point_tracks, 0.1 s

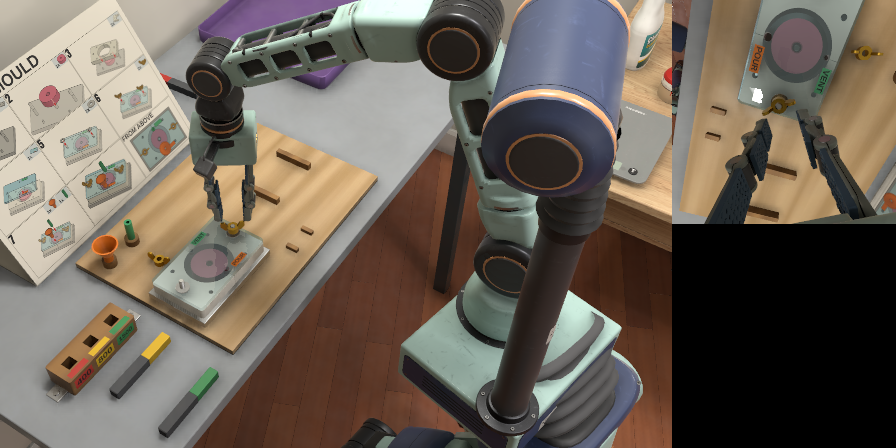R -167 -27 1396, -1 66 75, -100 1 -3, 34. Base. Camera 1124, 1 -66 -75
0: (225.0, 152.4, 1.306)
1: (247.9, 206.0, 1.396)
2: (214.6, 206.4, 1.395)
base: (0.000, 0.000, 0.000)

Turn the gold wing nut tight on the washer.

0: (225.2, 150.9, 1.308)
1: (237.6, 204.5, 1.398)
2: (225.2, 204.6, 1.398)
